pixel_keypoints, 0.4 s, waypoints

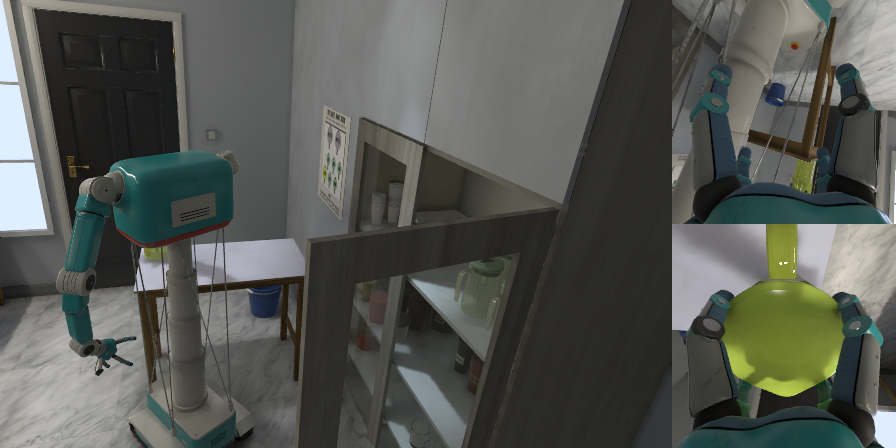R -989 -5 2293, -8 92 39, -93 -21 31, 122, tips 0 -70 123, 67 0 123, 0 66 123, -67 0 123. L -891 530 1749, 19 40 90, -65 73 -18, 126, tips 0 73 123, 73 0 123, 0 -73 123, -73 0 123. Base. Camera 1911, 8 -92 -38

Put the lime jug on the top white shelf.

R316449488328484489309477487t500528504i451498499m500452499r550498498 L266683500 B500500500
